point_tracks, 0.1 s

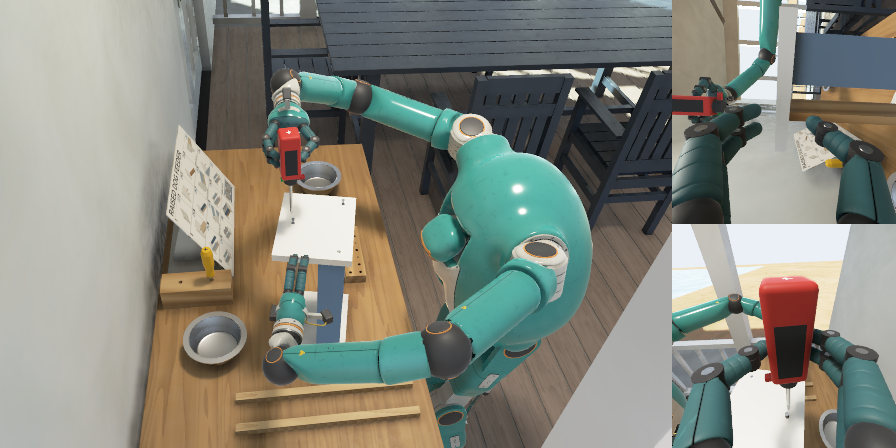R -93 -139 1197, 10 80 -60, -99 4 -12, 35, tips 0 -23 143, 12 29 147, -12 29 147. L -77 102 1225, 10 -68 73, -4 73 68, 49, tips 0 33 145, 12 -33 147, -12 -32 147. Base. Camera 1283, 4 -73 -68
0: (287.4, 116.8, 1.268)
1: (303.5, 155.9, 1.200)
2: (277.2, 156.6, 1.193)
3: (0.000, -0.023, 0.143)
4: (0.012, 0.029, 0.147)
5: (-0.012, 0.029, 0.147)
10: (290.3, 315.1, 1.137)
11: (299.1, 281.2, 1.249)
12: (298.9, 259.5, 1.202)
13: (0.000, 0.033, 0.145)
14: (0.012, -0.033, 0.147)
15: (-0.012, -0.032, 0.147)
base: (0.000, 0.000, 0.000)

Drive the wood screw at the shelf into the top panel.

0: (287.5, 117.2, 1.269)
1: (300.2, 156.3, 1.200)
2: (280.9, 156.9, 1.195)
3: (0.000, 0.012, 0.126)
4: (0.012, -0.004, 0.134)
5: (-0.012, -0.003, 0.134)
10: (290.4, 315.3, 1.138)
11: (299.2, 281.4, 1.249)
12: (299.0, 259.7, 1.202)
15: (-0.012, -0.033, 0.147)
